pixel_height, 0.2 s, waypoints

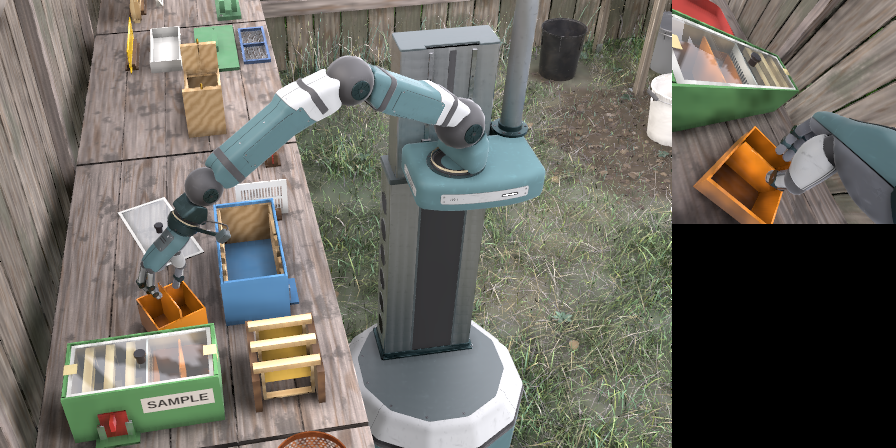R -365 1102 1193, -5 100 7, -82 0 -57, 26, tips 15 26 125, 21 67 125, 4 67 125. Base. Camera 1222, -1 62 79, 100 1 0

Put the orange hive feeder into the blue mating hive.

R168296092500500500487t500509498i500493499m500494499 B500500500
